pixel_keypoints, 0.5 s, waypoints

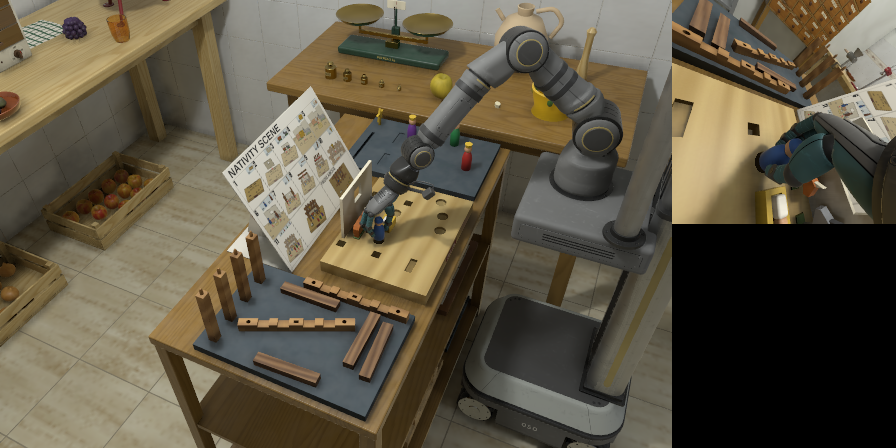R 105 13 1444, 5 74 67, -92 30 -26, 23, tips 13 21 104, 18 57 106, 3 55 105. Base. Camera 1052, -5 -74 -67

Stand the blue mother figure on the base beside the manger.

R541452504546507501536512504t500504499i499496499m500498499 B500500500
